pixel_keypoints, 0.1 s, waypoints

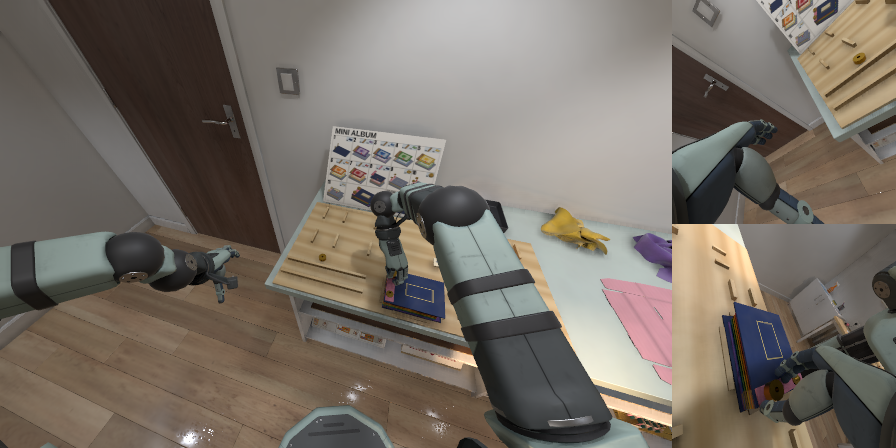R 162 138 635, 0 71 70, 28 68 -68, 33, tips 12 16 105, 20 62 105, 5 62 105, -8 34 55. L -270 135 569, -1 71 70, 7 70 -71, 81, tips 13 25 94, 18 -104 95, 4 -105 96, -11 -105 93. Base. Camera 615, 0 -71 -71

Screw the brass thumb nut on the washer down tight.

R565531500551558505561585495t500500500i500500500m500500500r500500500 L376532500t500501500i500501500m500500500r500501501 B500500500
